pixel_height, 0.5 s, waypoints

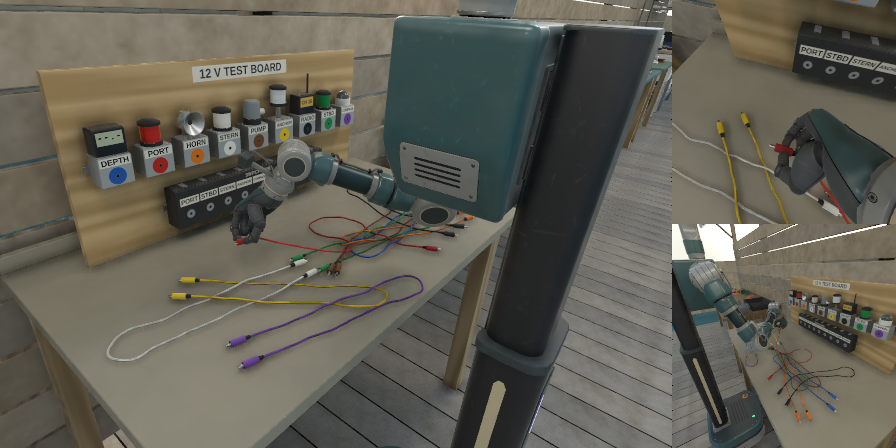R -181 484 814, -14 86 -49, -68 28 68, 1, tips 17 35 106, 19 56 108, 6 45 62, -10 44 55, -22 42 50. Base. Camera 557, 2 46 89, 100 -5 0

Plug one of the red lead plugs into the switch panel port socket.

R232236079491558494499t503517490i503483489m500500500r500500500l500500500
